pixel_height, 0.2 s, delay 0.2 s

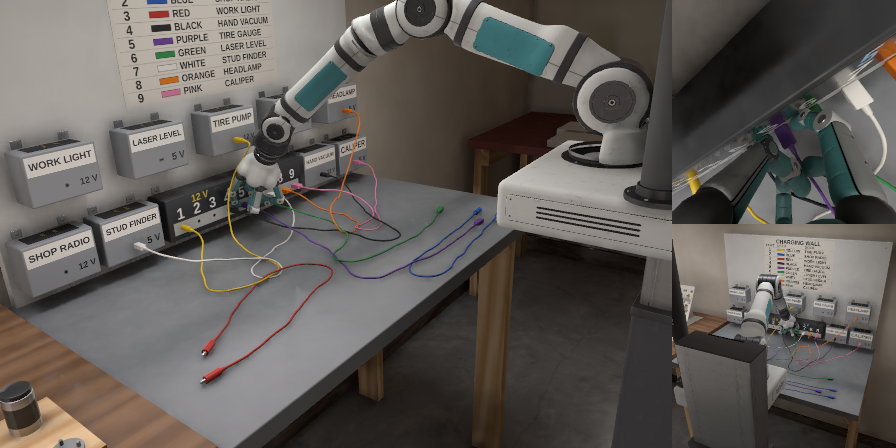R -245 448 1343, -43 83 35, 65 56 -52, 39, tips 0 28 99, 23 -6 146, 16 22 109, -16 22 108, -22 -6 147. Base. Camera 526, -2 36 93, 100 5 0

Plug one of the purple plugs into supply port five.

R262189116500502500501t500500501i499503499m500500500r500500500l499503499 B500500500
